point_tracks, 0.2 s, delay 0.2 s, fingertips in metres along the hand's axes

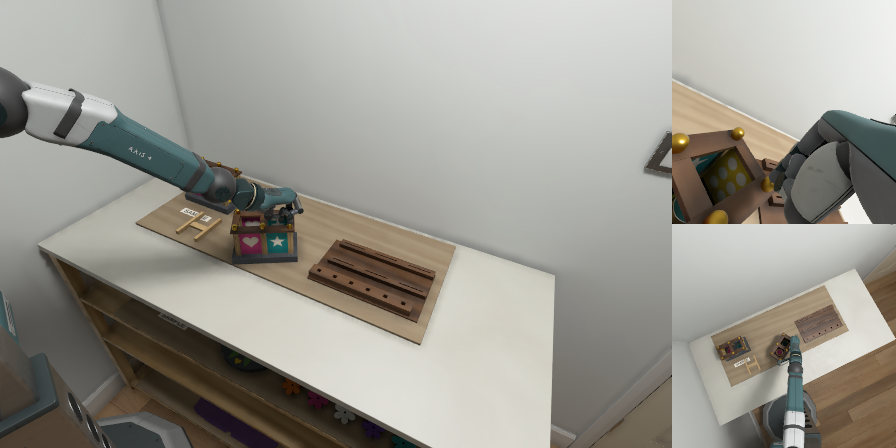R -119 -8 947, 20 67 72, 83 -51 25, 0, tips 21 44 80, 17 47 124, 6 44 75. Base. Camera 724, 4 -79 -62
0: (274.0, 185.6, 0.861)
1: (285.3, 222.0, 0.945)
2: (291.9, 218.1, 0.950)
3 thumb: (0.021, 0.044, 0.080)
4 index: (0.017, 0.047, 0.124)
5 middle: (0.006, 0.044, 0.075)
base: (0.000, 0.000, 0.000)

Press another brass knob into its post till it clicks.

0: (272.5, 181.2, 0.854)
1: (282.8, 219.0, 0.937)
2: (289.6, 215.2, 0.942)
3 thumb: (0.021, 0.045, 0.080)
4 index: (0.017, 0.048, 0.125)
5 middle: (0.006, 0.044, 0.074)
